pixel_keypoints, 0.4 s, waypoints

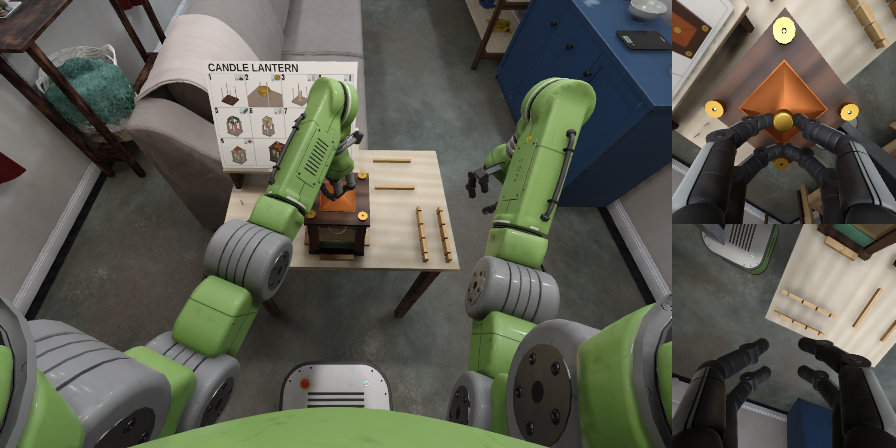R 347 -59 685, 0 50 86, -43 -78 45, 32, tips 18 -24 147, 18 24 146, -18 24 146, -18 -24 146. L -8 -86 747, 0 51 86, 68 63 -37, 17, tips 19 15 147, 18 -18 147, -18 -6 143, -18 6 143. Base. Camera 1648, 0 -50 -87

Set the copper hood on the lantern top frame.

R675408500657475498640447503m500500500r500500500 L496398500502456498490441502t500504500i500497500m500497500r500503500 B500500500
